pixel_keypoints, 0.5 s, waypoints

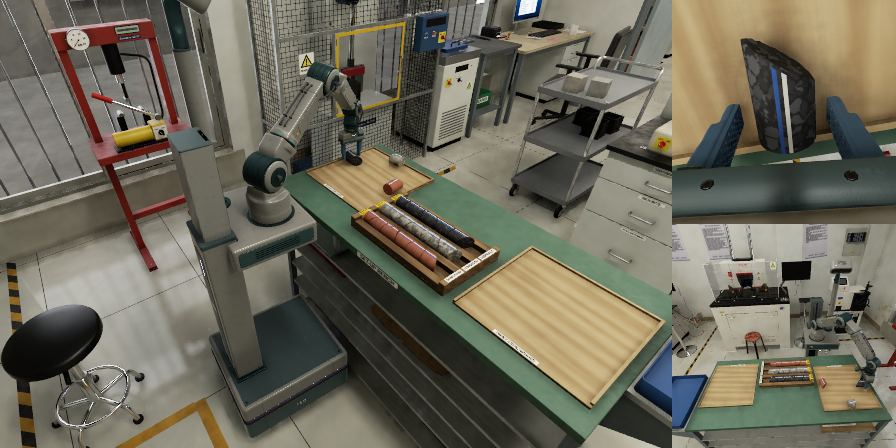R 70 -319 1807, 2 80 61, -87 31 -38, 68. Base. Camera 886, -1 -80 -60

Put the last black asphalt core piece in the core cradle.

R514360501519394498509399504 B500500500
